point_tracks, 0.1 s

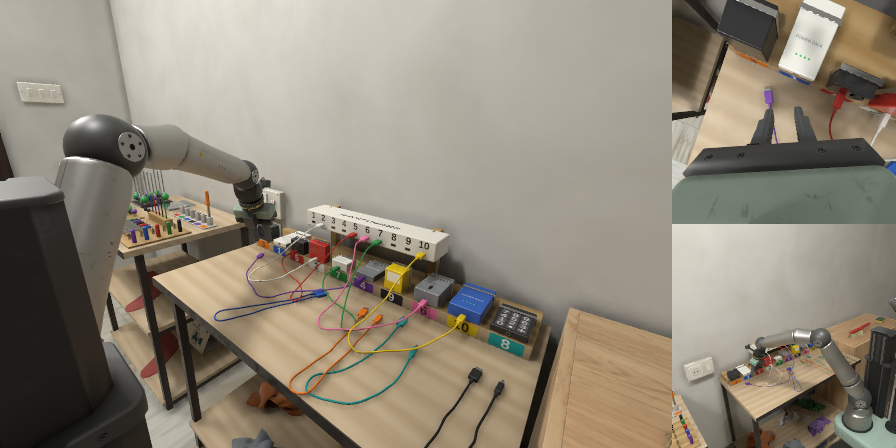R -227 42 941, 7 77 63, 98 8 -21, 29. Base. Camera 423, 2 -95 -31
0: (252.4, 205.3, 0.865)
1: (254.7, 235.8, 0.946)
2: (269.3, 237.2, 0.936)
base: (0.000, 0.000, 0.000)

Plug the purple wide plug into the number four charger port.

0: (248.2, 211.5, 0.893)
1: (250.2, 240.4, 0.974)
2: (264.5, 241.6, 0.966)
